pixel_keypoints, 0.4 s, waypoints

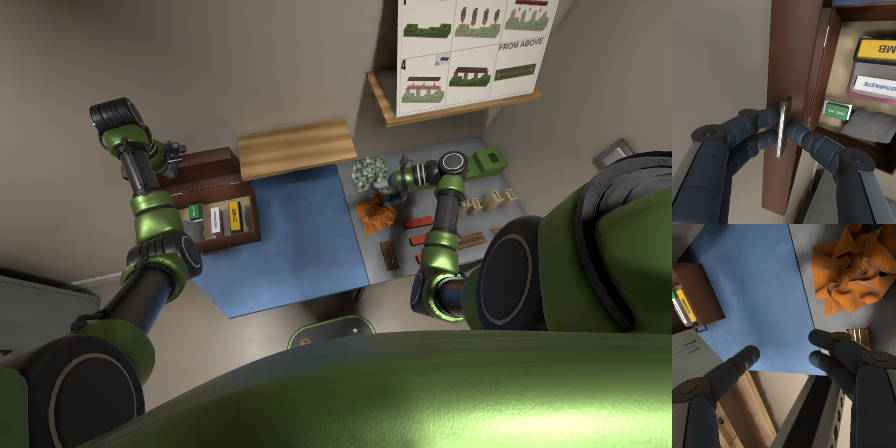R 142 -85 889, -50 34 80, 87 22 45, 46, tips 0 -32 145, 12 31 147, -12 31 147. L -492 -189 837, -13 -12 98, 20 97 14, 5, tips 0 10 143, 12 -12 145, -12 -12 145. Base. Camera 1027, 0 -41 -91

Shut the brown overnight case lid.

R568433500533454498552464502t500501500i500499500m500500500 L318407496339415496338407497t500496499i500503500m500504499 B500500500
